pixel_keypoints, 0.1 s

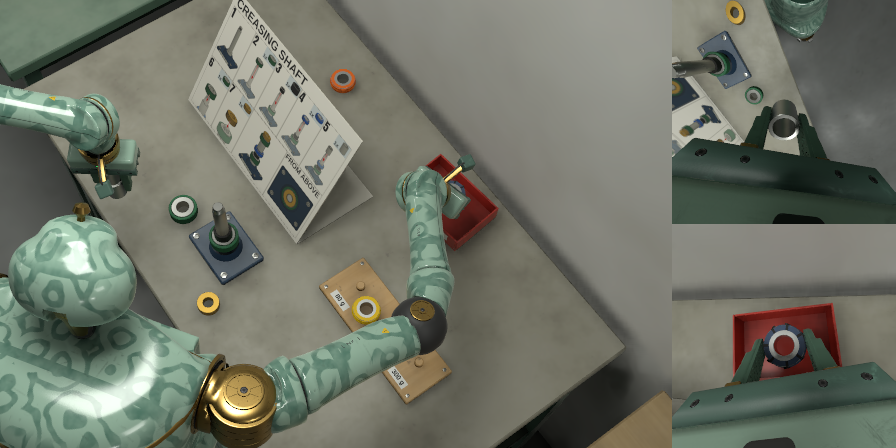R 233 -64 1907, 38 -3 92, 74 61 -28, 53. L -396 -73 1706, -2 43 90, -100 -4 0, 35. Base. Camera 1760, 2 -43 -90

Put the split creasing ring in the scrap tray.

R594455516599441514623469516 L266388500274437500285437500 B500500500
